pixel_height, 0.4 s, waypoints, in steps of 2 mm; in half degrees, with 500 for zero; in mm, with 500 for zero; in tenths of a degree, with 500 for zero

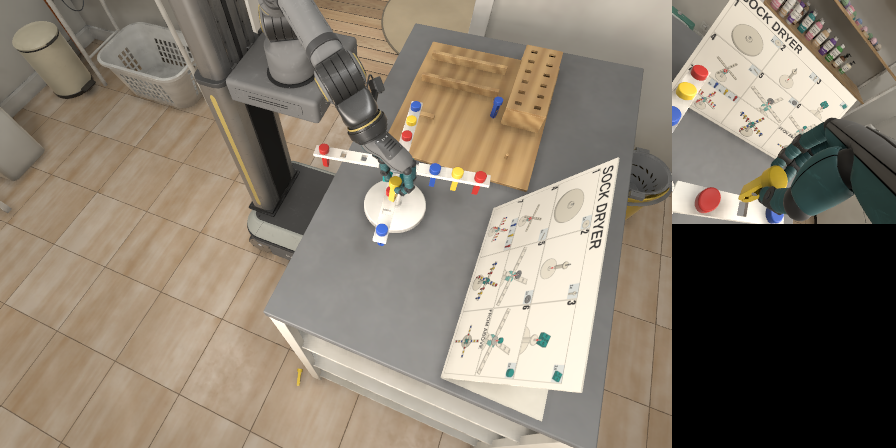R 62 612 432, -1 100 0, 75 1 -66, 16, tips 13 25 104, 18 55 106, 4 53 105. Base. Camera 1717, -6 87 49, 100 7 0

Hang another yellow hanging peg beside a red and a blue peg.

R385190546500500500485t501510497i499492497m500498499 B500500500
